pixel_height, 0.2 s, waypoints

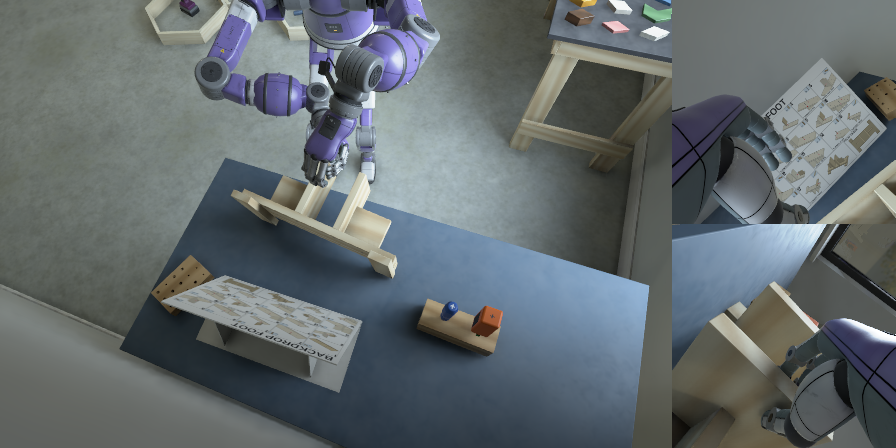R -110 1017 618, -38 7 -92, 92 13 -37, 12, tips 20 32 124, 27 60 125, 4 58 126, -13 57 122. L -90 790 492, -6 99 -9, 58 11 81, 44, tips 15 -17 124, 21 -76 125, 4 -76 125, -12 -77 121. Base. Camera 1194, -7 91 41, 100 8 0

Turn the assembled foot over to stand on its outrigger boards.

R321167208508500496488t500541478i493475488m500487493r501493497 L322166404500500500500t500500500i500500500m500500500r500500500
